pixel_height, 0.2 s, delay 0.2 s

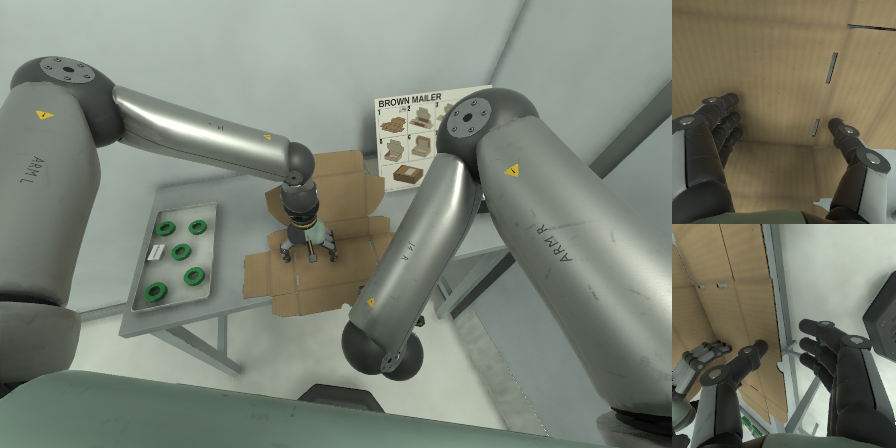R 67 609 230, -10 81 58, 14 59 -79, 36, tips 0 -28 145, 23 26 147, 0 26 147, -23 26 147. L -71 600 377, 1 100 1, -98 2 -18, 103, tips 0 62 144, 23 -58 146, 0 -58 147, -23 -58 147. Base. Camera 619, 0 78 63, 100 0 0

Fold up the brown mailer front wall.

R363306010500500500501t500500500i500500500m500500500r500500500 L309256005500500497485t500492503i500500500m500501500r500501500 B500500500
